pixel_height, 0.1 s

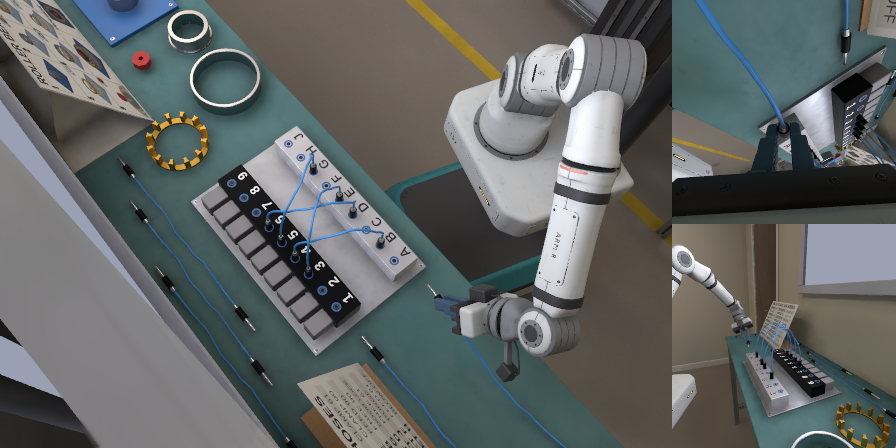R 217 1109 316, -52 76 40, -84 -39 -36, 13. Base. Camera 1195, 2 92 39, 100 -2 0

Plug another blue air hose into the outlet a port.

R442290116462522512488
